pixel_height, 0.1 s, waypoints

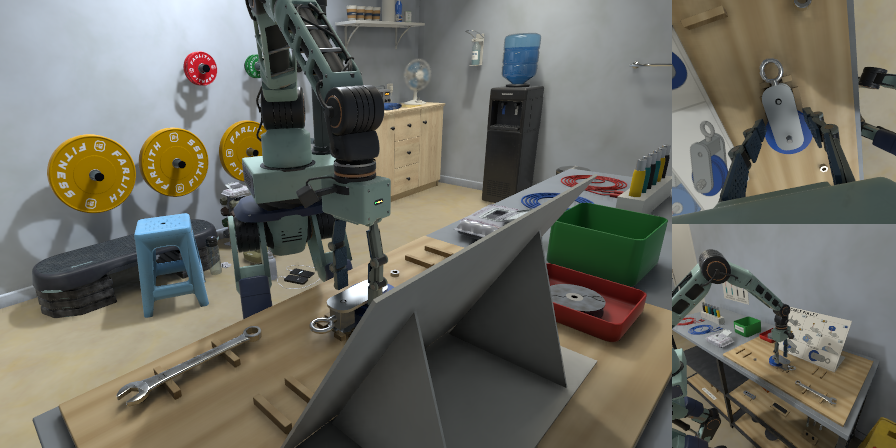R 22 345 638, 0 100 0, -68 0 73, 66. Base. Camera 424, -1 35 94, 100 4 0

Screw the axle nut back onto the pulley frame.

R358274093500499500497 B500500500
